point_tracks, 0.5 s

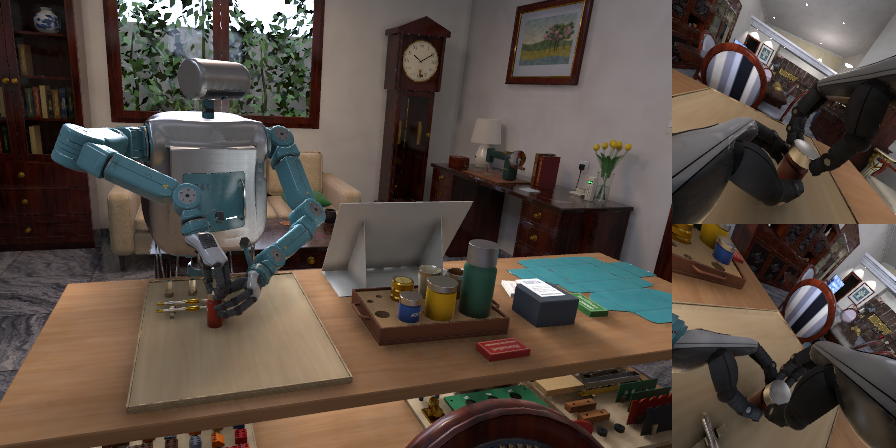R -283 156 1102, -6 96 27, 65 25 -72, 32, tips 15 24 124, 24 70 125, 6 70 125. L -280 194 1115, -80 41 -45, -57 -26 78, 31, tips 16 -24 124, 24 -69 126, 7 -69 125. Base. Camera 1391, 6 -96 -28
0: (213.2, 241.2, 1.069)
1: (208.7, 286.1, 1.121)
2: (219.0, 293.8, 1.084)
3: (0.015, 0.024, 0.124)
4: (0.024, 0.070, 0.125)
5: (0.006, 0.070, 0.125)
10: (260.4, 281.6, 1.169)
11: (212.5, 300.9, 1.135)
12: (220.6, 309.4, 1.096)
13: (0.016, -0.024, 0.124)
14: (0.024, -0.069, 0.126)
15: (0.007, -0.069, 0.125)
base: (0.000, 0.000, 0.000)

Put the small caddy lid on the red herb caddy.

0: (213.9, 242.3, 1.068)
1: (218.4, 288.0, 1.119)
2: (209.5, 293.9, 1.085)
3: (0.016, 0.040, 0.121)
4: (0.022, 0.061, 0.123)
5: (0.006, 0.063, 0.122)
10: (260.7, 281.5, 1.169)
11: (213.9, 302.0, 1.129)
12: (219.7, 308.0, 1.101)
13: (0.018, -0.044, 0.119)
14: (0.023, -0.059, 0.123)
15: (0.006, -0.060, 0.122)
